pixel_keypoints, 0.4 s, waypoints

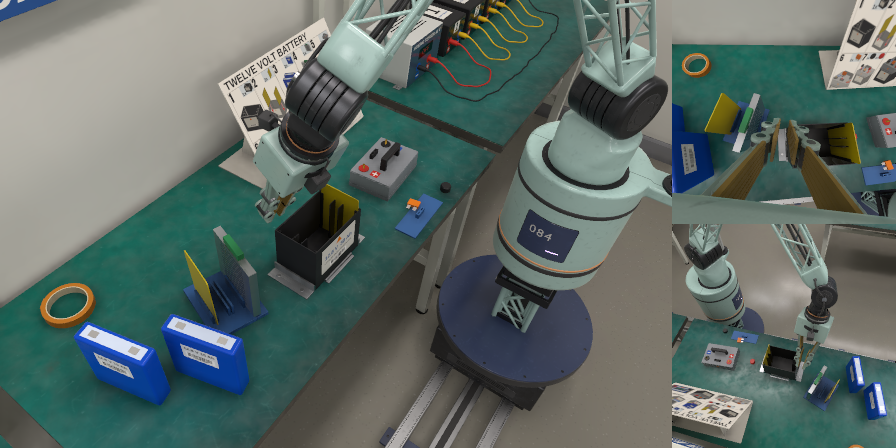R -119 -31 1017, -31 40 86, 72 -49 49, 17. Base. Camera 932, 3 -69 -72

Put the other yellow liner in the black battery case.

R365502419351546431370533430
